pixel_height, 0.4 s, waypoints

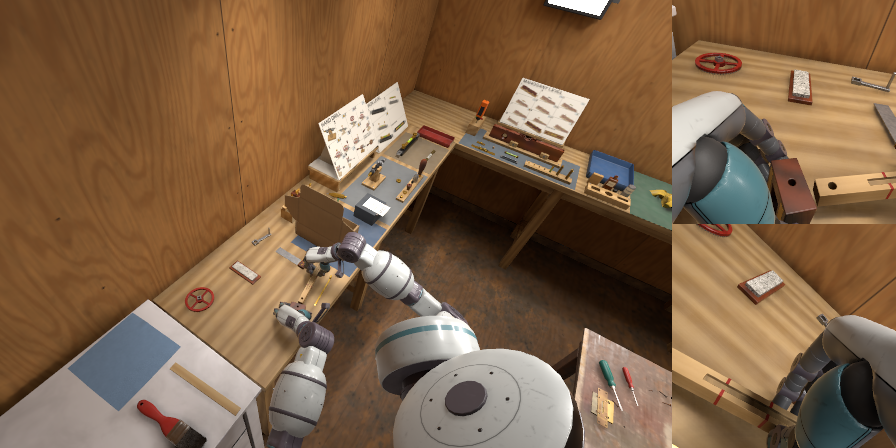R 43 1133 825, 1 100 10, -92 -3 39, 14, tips 21 40 153, 30 74 155, 6 75 154. L -21 1158 659, 17 77 62, 97 -1 -25, 54, tips 22 -20 153, 30 -94 155, 6 -94 155. Base. Camera 1191, 8 72 69, 99 -11 0

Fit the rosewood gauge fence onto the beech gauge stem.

R315270058500500500486t505534486i499477490m500491496 L295310032500500500513t500507499i500491499m500490499 B500500500
